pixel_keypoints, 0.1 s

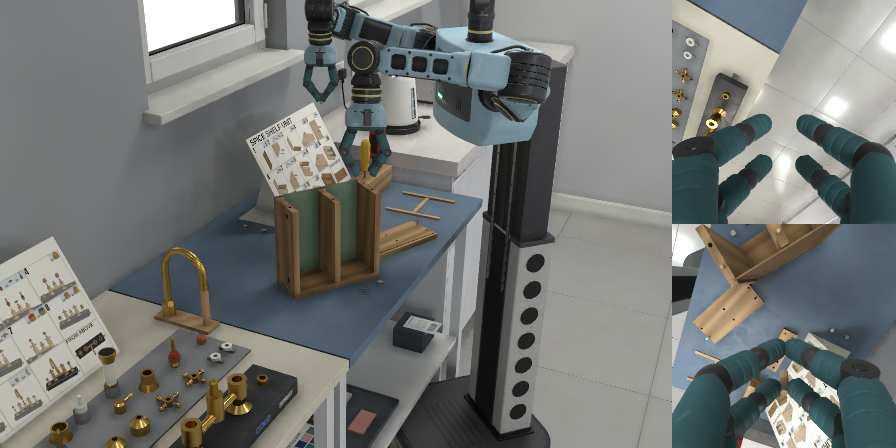R -39 -336 2069, 1 90 44, -100 1 0, 0, tips 19 -6 131, 19 7 131, -19 10 132, -19 -10 132. L 57 -114 1624, -2 97 25, 100 1 5, 18, tips 19 17 131, 19 -17 131, -19 -17 131, -19 17 131. Base. Camera 1869, 0 -90 -43

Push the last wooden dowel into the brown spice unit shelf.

R480205468484277469476277468t500502499i500497498m500493497r500507497 L529327500535416500520415500t500499500m500500500r500500500 B500500500
